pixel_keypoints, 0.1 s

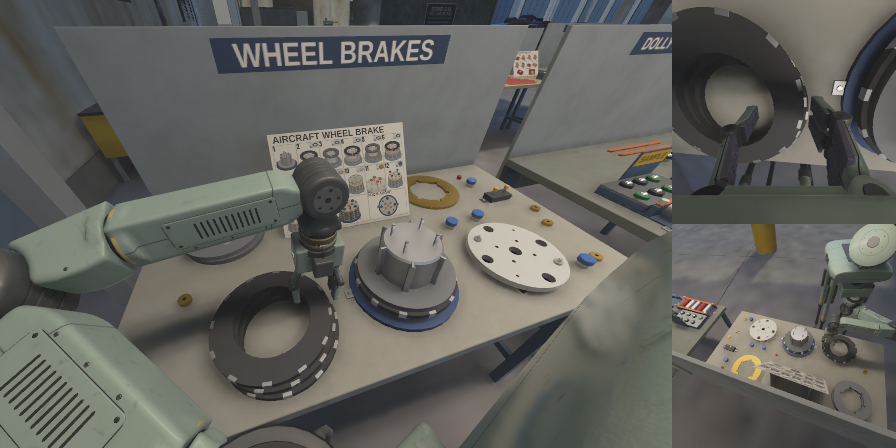R -43 139 499, -8 78 62, 95 -14 29, 65. Base. Head -34 40. Camera 508, 0 -77 -64

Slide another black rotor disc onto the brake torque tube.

R482545488460610495501600486 E500500
